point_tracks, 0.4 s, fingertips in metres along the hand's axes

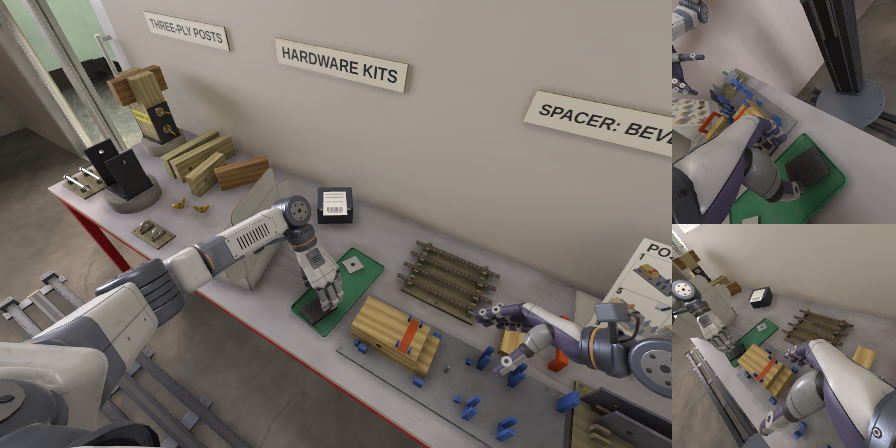R 272 205 544, -76 50 42, 12 -52 84, 96, tips 15 -11 124, 21 103 125, 4 104 125, -12 105 122, -28 103 103. L -48 175 766, 0 70 72, -62 -56 55, 66, tips 15 -6 124, 21 -87 125, 4 -87 125, -13 -88 122, -27 -87 110. Base. Head 17 46. Camera 758, 0 -70 -72
0: (560.9, 313.5, 0.494)
1: (499.6, 369.6, 0.495)
2: (479.6, 313.9, 0.593)
3 thumb: (0.015, -0.011, 0.124)
4 index: (0.021, 0.103, 0.125)
5 middle: (0.004, 0.104, 0.125)
6 ring: (-0.012, 0.105, 0.122)
7 little: (-0.028, 0.103, 0.103)
10: (313.2, 264.3, 0.680)
11: (305.9, 281.6, 0.789)
12: (326.2, 305.5, 0.742)
13 thumb: (0.015, -0.006, 0.124)
14 index: (0.021, -0.087, 0.125)
15 middle: (0.004, -0.087, 0.125)
16 ring: (-0.013, -0.088, 0.122)
17 little: (-0.027, -0.087, 0.110)
base: (0.000, 0.000, 0.000)
head: (0.300, 0.799)

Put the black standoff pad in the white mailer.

0: (560.7, 313.6, 0.494)
1: (499.4, 369.7, 0.495)
2: (479.4, 313.9, 0.593)
3 thumb: (0.015, -0.010, 0.124)
4 index: (0.021, 0.104, 0.125)
5 middle: (0.004, 0.105, 0.125)
6 ring: (-0.013, 0.105, 0.122)
10: (313.4, 267.7, 0.686)
11: (306.1, 284.3, 0.796)
12: (326.2, 308.3, 0.749)
14 index: (0.021, -0.088, 0.125)
15 middle: (0.004, -0.088, 0.125)
17 little: (-0.028, -0.090, 0.109)
